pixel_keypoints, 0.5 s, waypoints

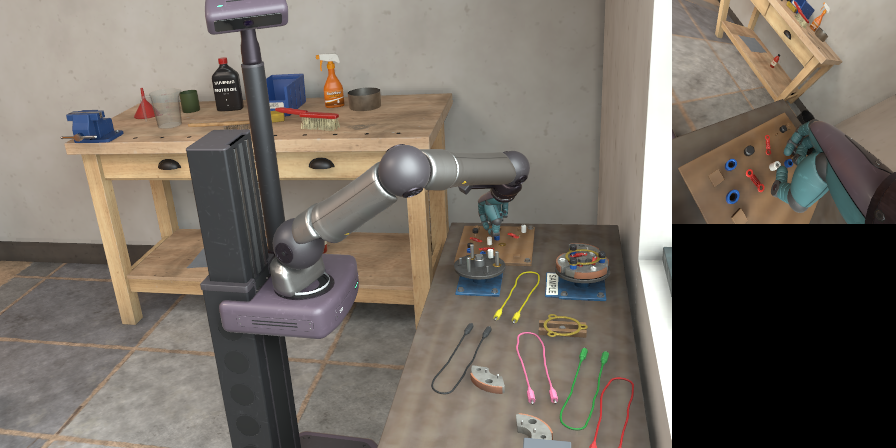R 380 24 1875, 10 91 40, -16 -38 91, 8, tips 18 31 106, 18 64 108, 6 44 74, -10 40 66, -22 39 60. Base. Camera 829, -10 -91 -39

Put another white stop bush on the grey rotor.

R651459506654528507651523504t500505500i500495500m500500500r500500499l500500500 B500500500
